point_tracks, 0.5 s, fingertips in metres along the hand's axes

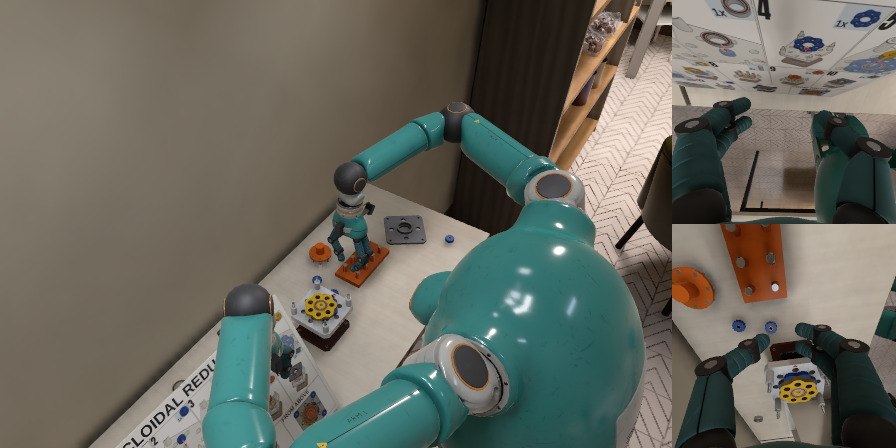R 33 88 1312, 1 80 61, 77 38 -51, 28, tips 0 -25 145, 12 20 146, -12 20 147. L -119 294 951, 4 73 68, 58 -57 58, 73, tips 0 46 146, 12 -44 147, -12 -45 147. Base. Camera 1082, -2 -73 -69
0: (348.8, 219.8, 1.240)
1: (340.7, 255.3, 1.324)
2: (356.2, 263.4, 1.300)
3 thumb: (0.000, -0.025, 0.145)
4 index: (0.012, 0.020, 0.146)
5 middle: (-0.012, 0.020, 0.147)
10: (258.1, 351.2, 0.869)
11: (283.9, 370.8, 0.978)
12: (249.3, 410.7, 0.923)
13 thumb: (0.000, 0.046, 0.146)
14 index: (0.012, -0.044, 0.147)
15 middle: (-0.012, -0.045, 0.147)
base: (0.000, 0.000, 0.000)

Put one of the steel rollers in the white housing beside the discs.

0: (354.8, 220.5, 1.286)
1: (347.2, 257.2, 1.364)
2: (364.2, 260.9, 1.350)
3 thumb: (0.000, -0.023, 0.145)
4 index: (0.012, 0.019, 0.146)
5 middle: (-0.012, 0.019, 0.146)
10: (258.1, 351.5, 0.869)
11: (283.9, 371.1, 0.978)
12: (249.4, 411.0, 0.924)
14 index: (0.012, -0.045, 0.147)
15 middle: (-0.012, -0.044, 0.147)
